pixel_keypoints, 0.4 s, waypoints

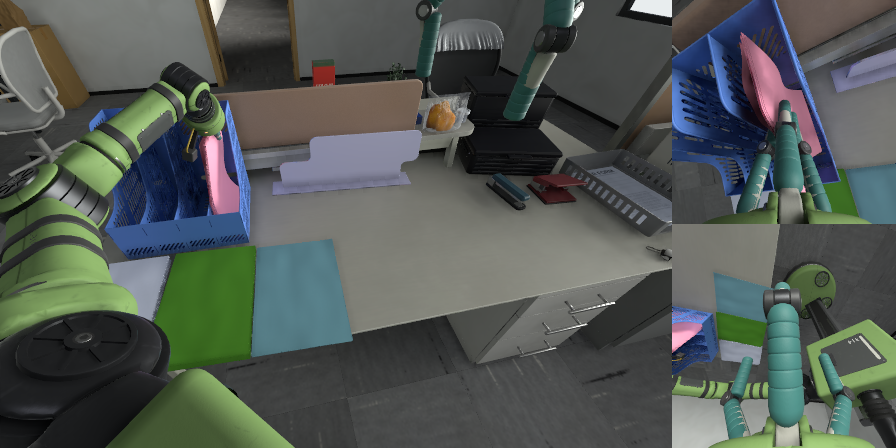R 130 -116 248, 0 71 70, 84 38 -39, 102. L -310 -233 740, -18 5 98, 97 -18 18, 8. Camera 1364, 0 -71 -70

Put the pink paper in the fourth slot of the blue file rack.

R725076501580277504732322497 L366334501390362503370366498
